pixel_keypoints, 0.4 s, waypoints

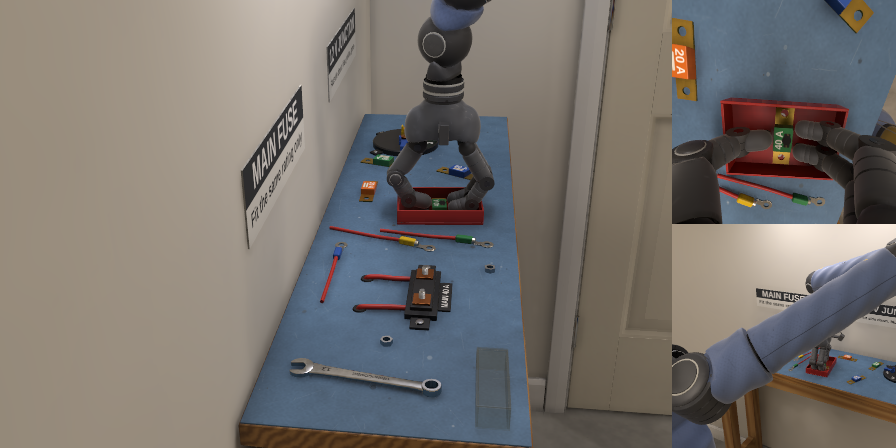R 163 -25 1273, 3 90 44, 100 1 -8, 25, tips 0 -25 157, 15 22 160, -15 22 160. Camera 550, -3 -90 -44

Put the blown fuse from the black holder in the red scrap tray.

R603338492585448494617449491t500497502i500502501m500502501
